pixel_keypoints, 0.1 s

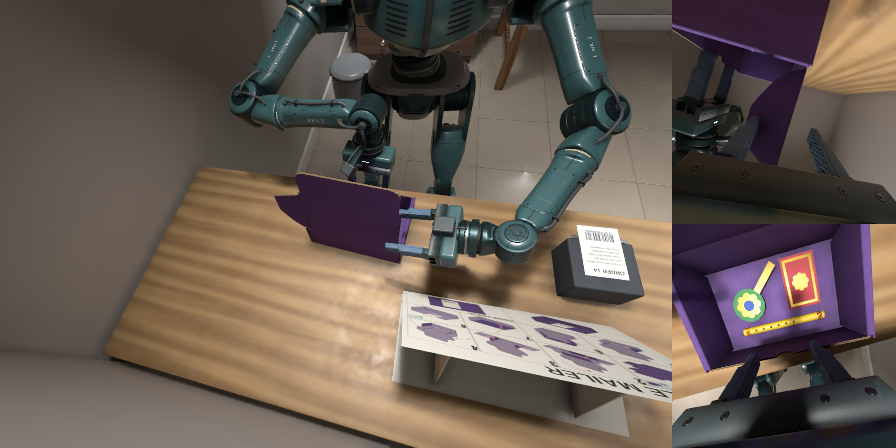R 82 -93 768, 9 58 81, -94 -22 26, 70. L 122 13 622, -89 -9 45, -30 86 -41, 68. Base. Camera 726, -13 -47 -88

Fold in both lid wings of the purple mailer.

R532390505549450504515439504 L614520510547533509555484501 B500500500
